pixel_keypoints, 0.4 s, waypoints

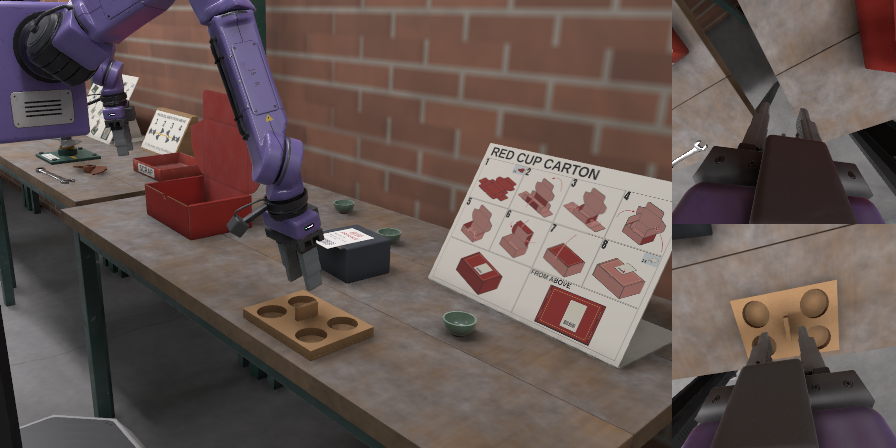R -53 87 1083, 17 88 45, 64 24 -73, 40. L -584 -208 1803, 9 92 38, 6 38 -92, 40. Base. Camera 509, 2 -95 -31

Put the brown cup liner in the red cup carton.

R453529513458612512478630513 L280323500
